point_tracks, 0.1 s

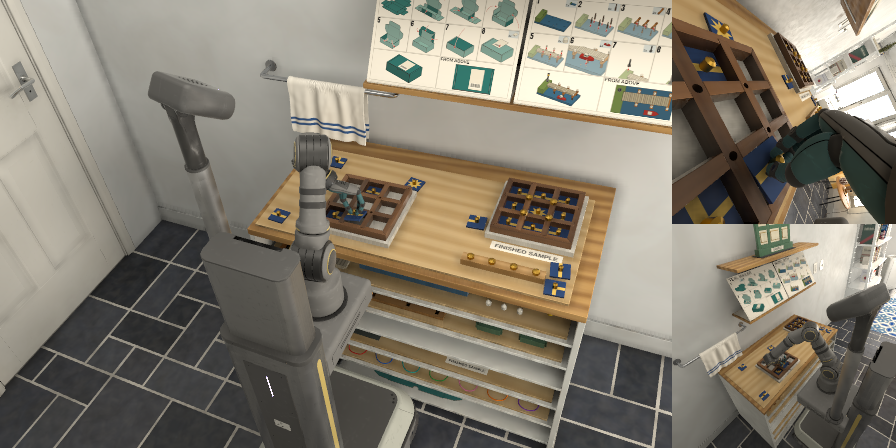R 55 -41 1892, 22 84 50, 95 -8 -29, 6, tips 12 29 105, 18 47 106, 3 48 105. Base. Camera 1341, -11 -72 -68
0: (344.9, 174.6, 1.831)
1: (349.1, 209.8, 1.895)
2: (357.5, 209.1, 1.888)
3: (0.012, 0.029, 0.105)
4: (0.018, 0.047, 0.106)
5: (0.003, 0.048, 0.105)
base: (0.000, 0.000, 0.000)

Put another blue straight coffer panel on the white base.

0: (346.0, 177.3, 1.829)
1: (350.4, 211.2, 1.898)
2: (356.8, 210.8, 1.892)
3: (0.013, 0.035, 0.103)
4: (0.017, 0.042, 0.104)
